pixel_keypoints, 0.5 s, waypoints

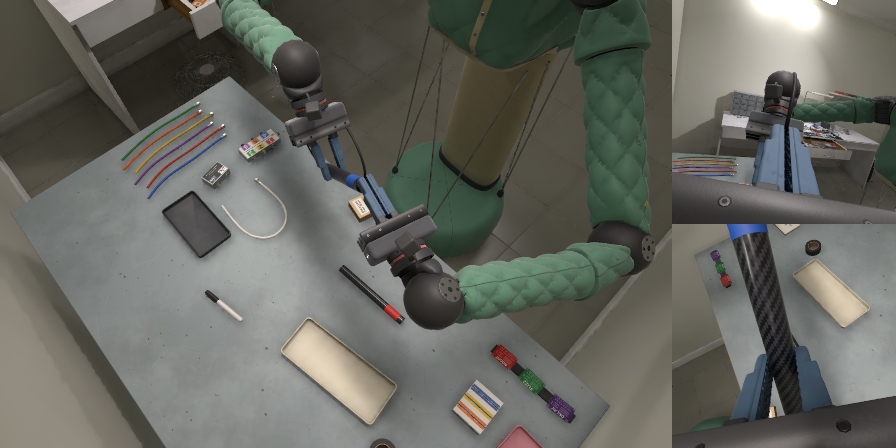R -4 -104 900, 33 88 35, -89 41 -20, 23. L 50 -64 736, -45 -85 28, 89 -41 20, 3. Camera 1072, -3 -49 -87

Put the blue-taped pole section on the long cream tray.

R478309433495388483485394488 L566551537545446529518465522
